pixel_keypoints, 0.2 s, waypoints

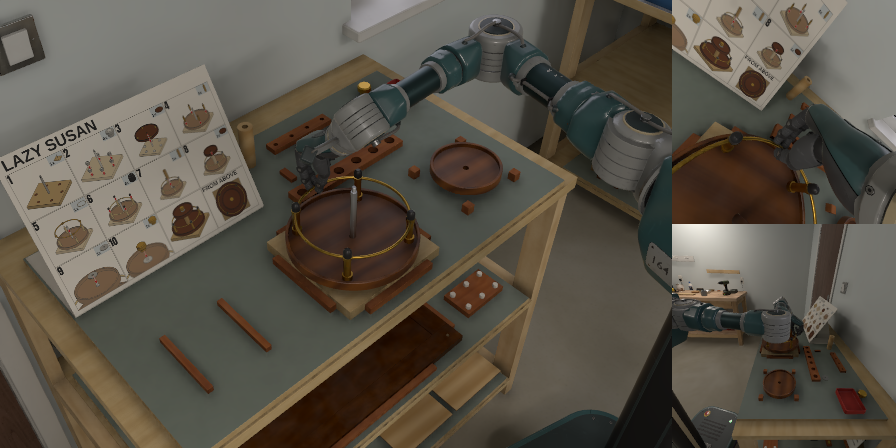R -39 -75 1420, 0 71 71, -68 -52 52, 3, tips 15 37 125, 24 54 126, 7 55 126, -10 40 66, -21 39 59. Base. Camera 1066, 0 -71 -70

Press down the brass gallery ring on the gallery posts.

R477364500481442501475436499t501514496i499497498m499494498r500500497l501500497 B500500500
